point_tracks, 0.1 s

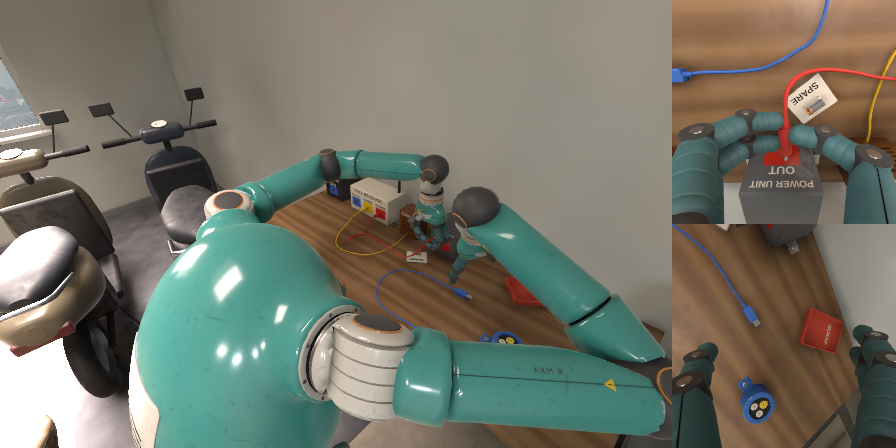R 328 87 684, 42 48 77, 84 -53 -12, 126, tips 0 -75 146, 12 74 147, -12 74 147. L 265 59 873, 12 82 56, -57 -41 71, 4, tips 0 12 128, 12 -9 130, -12 -10 130. Base. Camera 622, -8 -83 -55
0: (478.0, 237.9, 0.591)
1: (452.0, 278.1, 0.693)
2: (510.3, 244.5, 0.675)
3: (0.000, -0.075, 0.146)
4: (0.012, 0.074, 0.147)
5: (-0.012, 0.074, 0.147)
10: (429.7, 208.2, 0.805)
11: (424.0, 241.6, 0.882)
12: (430.6, 245.5, 0.865)
13: (0.000, 0.012, 0.128)
14: (0.012, -0.009, 0.130)
15: (-0.012, -0.010, 0.130)
base: (0.000, 0.000, 0.000)

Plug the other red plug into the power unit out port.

0: (478.0, 238.1, 0.591)
1: (452.0, 278.2, 0.693)
2: (510.2, 244.7, 0.675)
10: (433.3, 216.1, 0.829)
11: (426.7, 249.0, 0.901)
12: (432.1, 252.3, 0.887)
13: (0.000, -0.001, 0.120)
14: (0.012, 0.002, 0.123)
15: (-0.012, 0.002, 0.123)
